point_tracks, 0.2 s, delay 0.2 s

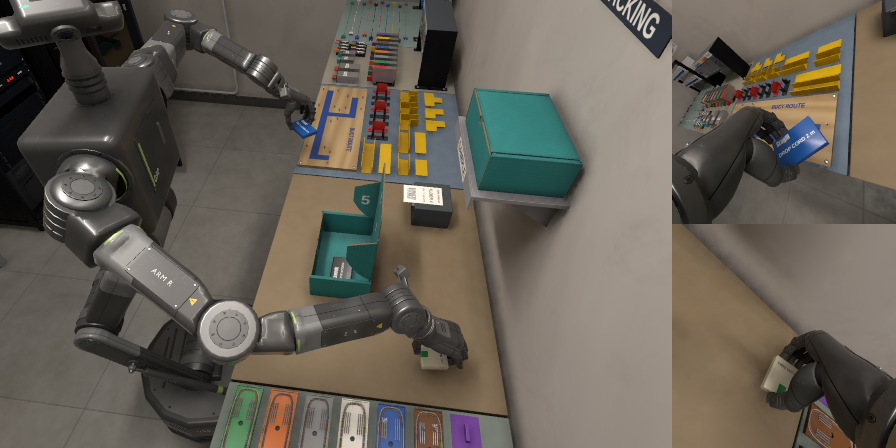R 219 278 890, -2 69 72, 100 0 3, 53, tips 16 9 124, 21 77 125, 4 77 125, -13 77 121, -28 90 109. L -117 -328 1317, -2 69 72, -85 37 -38, 49, tips 15 -15 124, 21 -79 125, 4 -79 125, -12 -78 122, -27 -76 109. Base. Camera 1733, 2 -69 -72
0: (446.0, 320.6, 0.804)
1: (417.7, 349.1, 0.889)
2: (450.6, 348.8, 0.891)
3: (0.016, 0.009, 0.124)
4: (0.021, 0.077, 0.125)
5: (0.004, 0.077, 0.125)
6: (-0.013, 0.077, 0.121)
7: (-0.028, 0.090, 0.109)
10: (297.4, 88.2, 1.230)
11: (289.6, 125.4, 1.304)
12: (308.4, 119.6, 1.330)
13: (0.015, -0.015, 0.124)
14: (0.021, -0.079, 0.125)
15: (0.004, -0.079, 0.125)
16: (-0.012, -0.078, 0.122)
17: (-0.027, -0.076, 0.109)
base: (0.000, 0.000, 0.000)

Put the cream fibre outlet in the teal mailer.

0: (447.4, 316.7, 0.794)
1: (422.0, 345.8, 0.879)
2: (448.4, 345.5, 0.881)
3: (0.016, 0.027, 0.123)
4: (0.021, 0.065, 0.124)
5: (0.004, 0.071, 0.124)
6: (-0.013, 0.075, 0.121)
7: (-0.027, 0.090, 0.109)
10: (297.3, 88.1, 1.230)
11: (291.6, 124.6, 1.307)
12: (306.3, 120.1, 1.327)
13: (0.016, -0.033, 0.121)
14: (0.021, -0.069, 0.124)
15: (0.004, -0.074, 0.124)
16: (-0.012, -0.076, 0.122)
